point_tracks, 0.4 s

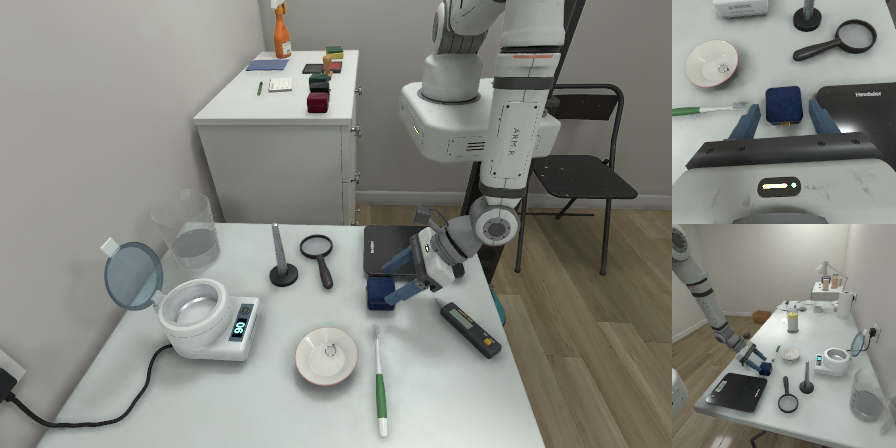R 108 116 672, -69 55 47, 4 -62 78, 70. Camera 568, -3 -78 -63
0: (440.5, 250.5, 0.615)
1: (391.8, 300.0, 0.637)
2: (387.8, 265.3, 0.707)

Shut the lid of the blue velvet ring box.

0: (456.2, 228.7, 0.582)
1: (404.2, 281.7, 0.604)
2: (398.8, 247.2, 0.674)
